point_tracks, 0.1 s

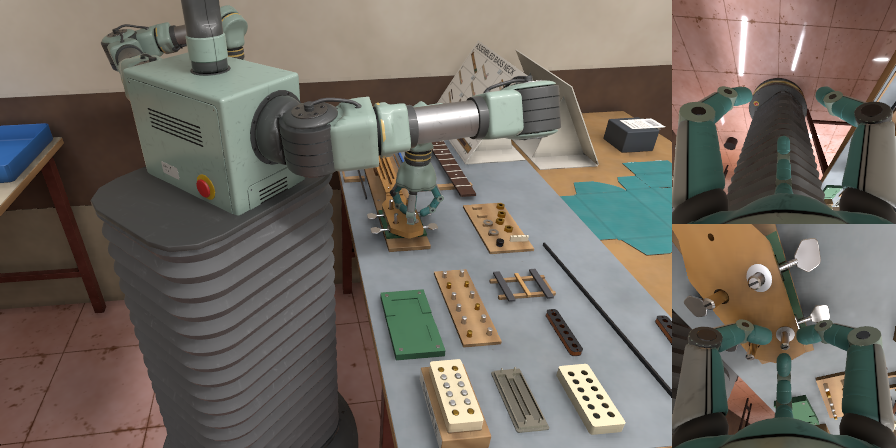R 186 -17 1224, 2 84 55, 70 38 -61, 31, tips 0 -23 132, 21 12 132, -20 12 132. L -272 -320 1458, 3 84 54, 76 -37 53, 80, tips 0 48 147, 42 -24 146, -41 -24 146. Base. Camera 709, -2 -84 -55
0: (415.7, 171.5, 1.158)
1: (404.1, 212.2, 1.239)
2: (420.8, 220.1, 1.209)
3: (0.000, -0.023, 0.132)
4: (0.021, 0.012, 0.132)
5: (-0.020, 0.012, 0.132)
10: (234.2, 68.9, 1.393)
11: (254.9, 106.7, 1.484)
12: (224.6, 115.6, 1.431)
13: (0.000, 0.048, 0.147)
14: (0.042, -0.024, 0.146)
15: (-0.041, -0.024, 0.146)
base: (0.000, 0.000, 0.000)

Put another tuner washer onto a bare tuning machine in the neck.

0: (424.6, 162.0, 1.149)
1: (413.2, 203.2, 1.231)
2: (428.6, 211.8, 1.197)
10: (234.1, 68.9, 1.393)
11: (254.8, 106.7, 1.484)
12: (224.5, 115.6, 1.431)
15: (-0.042, -0.024, 0.146)
